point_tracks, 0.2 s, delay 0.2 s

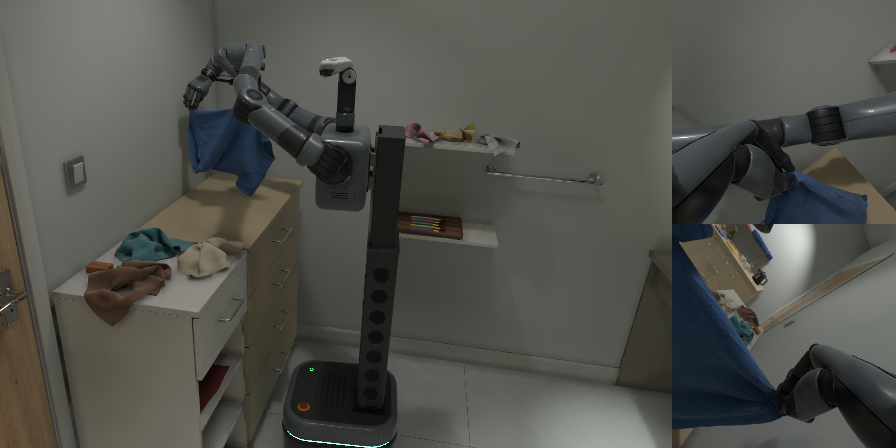R -575 -469 2131, -42 88 23, -19 17 -97, 0, tips 14 40 124, 23 44 122, 6 51 125, -13 48 121. L -316 -498 2067, -1 83 56, -18 55 -82, 0, tips 16 -38 124, 24 -53 125, 6 -52 125, -13 -47 121. Base. Camera 1735, 5 -92 -38
0: (203.0, 78.7, 2.103)
1: (193.5, 106.8, 2.141)
2: (191.2, 106.6, 2.121)
3: (0.014, 0.040, 0.124)
4: (0.023, 0.044, 0.122)
5: (0.006, 0.051, 0.125)
6: (-0.013, 0.048, 0.121)
10: (251.7, 65.0, 2.001)
11: (253.4, 96.5, 2.059)
12: (254.9, 94.7, 2.076)
13: (0.016, -0.038, 0.124)
14: (0.024, -0.053, 0.125)
15: (0.006, -0.052, 0.125)
16: (-0.013, -0.047, 0.121)
base: (0.000, 0.000, 0.000)

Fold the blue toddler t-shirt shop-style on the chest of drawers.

0: (203.3, 76.7, 2.102)
1: (193.5, 104.8, 2.139)
2: (191.3, 104.5, 2.120)
3: (0.020, 0.062, 0.115)
4: (0.023, 0.036, 0.119)
5: (0.006, 0.044, 0.122)
6: (-0.013, 0.047, 0.121)
10: (252.1, 62.9, 2.000)
11: (253.7, 94.4, 2.059)
12: (255.3, 92.6, 2.075)
13: (0.019, -0.061, 0.115)
14: (0.023, -0.041, 0.120)
15: (0.006, -0.044, 0.122)
